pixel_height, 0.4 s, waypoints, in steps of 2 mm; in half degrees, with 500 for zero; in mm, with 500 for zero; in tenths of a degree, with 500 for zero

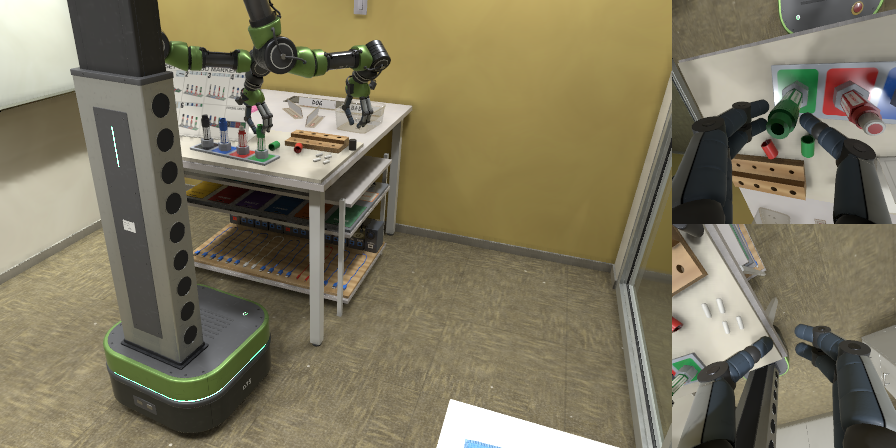R 78 500 1768, 0 100 0, 75 0 -67, 24, tips 0 -21 145, 12 20 147, -12 20 147. L -262 556 1853, 20 97 -15, -78 25 57, 34, tips 0 26 146, 12 -25 147, -12 -25 147. Base. Camera 1437, 1 45 89, 100 -2 0

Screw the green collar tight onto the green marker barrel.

R356121468500500500499t500500500i500500499m500500500 L259128440500385500501t500499500i500500500m500501500 B500500500
